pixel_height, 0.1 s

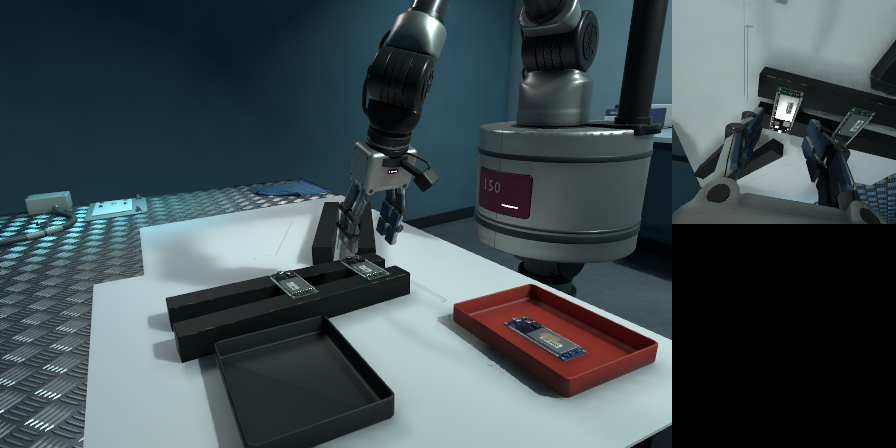R 45 226 694, -17 94 30, -88 0 -48, 64. Camera 340, -1 29 96, 100 4 0

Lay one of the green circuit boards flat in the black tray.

R366233111
